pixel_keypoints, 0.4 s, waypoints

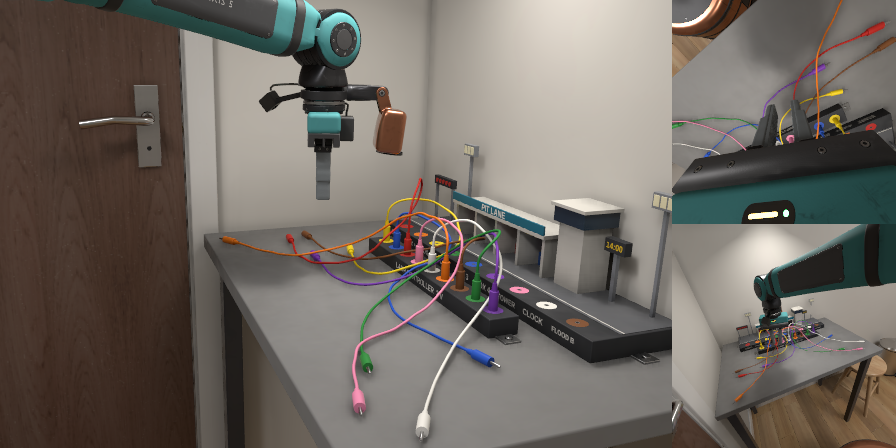R -20 -53 1020, -2 97 25, -2 -25 97, 20. Camera 342, 1 -97 -25

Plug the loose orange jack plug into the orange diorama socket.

R452339530471451549454445536
